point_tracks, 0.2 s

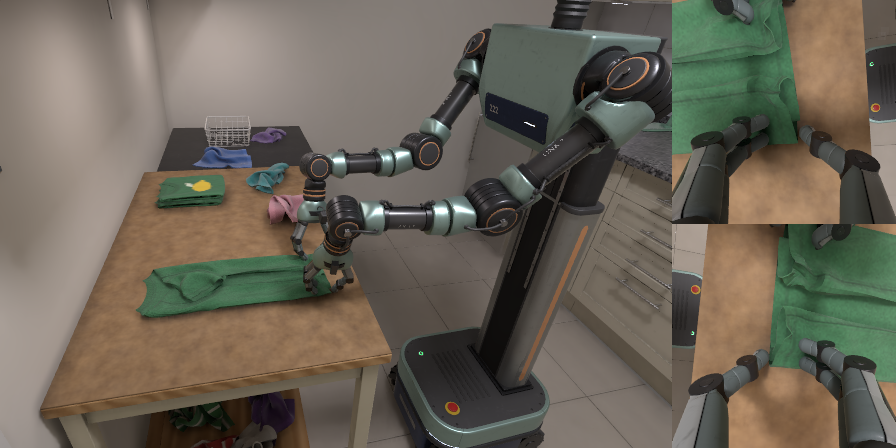R -65 79 1073, -5 97 23, -89 6 -44, 32, tips 0 -25 145, 12 24 147, -12 24 147. L -27 151 953, -19 70 69, 98 11 16, 33, tips 0 26 145, 12 -24 146, -12 -25 146. Base. Camera 632, 5 -86 -50
0: (312.7, 208.7, 1.046)
1: (320.1, 250.9, 1.085)
2: (302.4, 252.7, 1.062)
3: (0.000, -0.025, 0.145)
4: (0.012, 0.024, 0.147)
5: (-0.012, 0.024, 0.147)
10: (333.0, 253.6, 0.870)
11: (334.7, 286.4, 0.958)
12: (313.2, 284.6, 0.949)
13: (0.000, 0.026, 0.145)
14: (0.012, -0.024, 0.146)
15: (-0.012, -0.025, 0.146)
base: (0.000, 0.000, 0.000)

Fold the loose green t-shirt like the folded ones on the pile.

0: (313.1, 209.1, 1.045)
1: (320.3, 251.2, 1.085)
2: (302.7, 253.1, 1.062)
10: (332.8, 253.7, 0.871)
11: (334.7, 286.5, 0.958)
12: (312.9, 284.7, 0.950)
